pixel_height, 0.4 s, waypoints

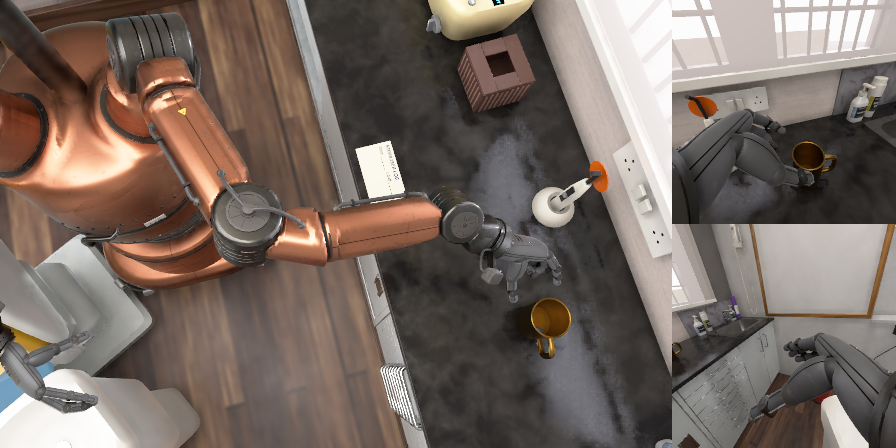R -380 914 -7, 82 55 16, 25 -9 -96, 81, tips 13 -10 103, 18 89 104, 3 90 105, -11 90 102. L 328 945 120, 28 71 -65, -93 3 -36, 44, tips 13 -1 105, 13 -78 106, 5 -37 62, -9 -34 55. Camera 1144, 0 97 23, 100 0 0

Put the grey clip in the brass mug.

R085367231 L513273208495501502501t500501500i500500500m500500500r500500500
